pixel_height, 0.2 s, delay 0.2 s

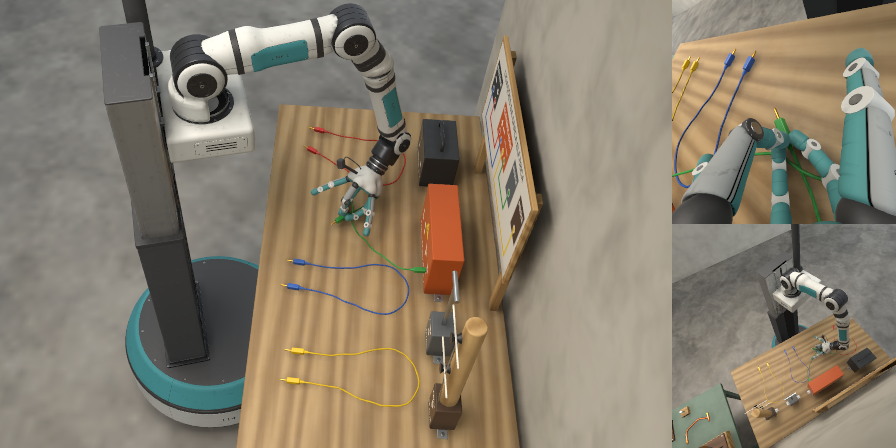R 96 1570 1258, -52 66 -54, 46 75 47, 3, tips 0 -2 137, 100 -32 140, 12 6 143, -12 5 142, -99 -32 140. Base. Camera 1600, 4 79 61, 100 -5 0

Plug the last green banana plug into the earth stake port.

R344205066500500500497t500504498i493502504m487493493r513494494l507502503 B500500500
